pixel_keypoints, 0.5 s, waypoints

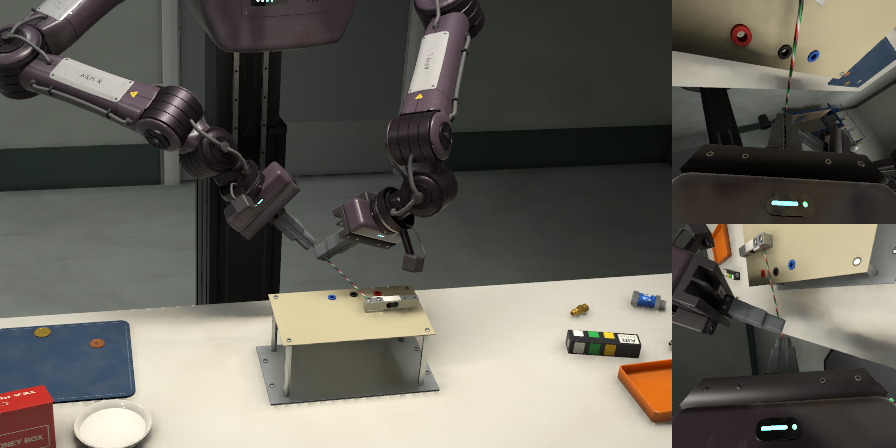R -47 24 1721, 67 61 43, -71 69 13, 0. L -17 42 1709, -72 43 54, -65 -16 -74, 1. Camera 1006, 6 -87 -49

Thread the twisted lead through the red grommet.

R414449499474514500463530500 L545487500484538501491541499
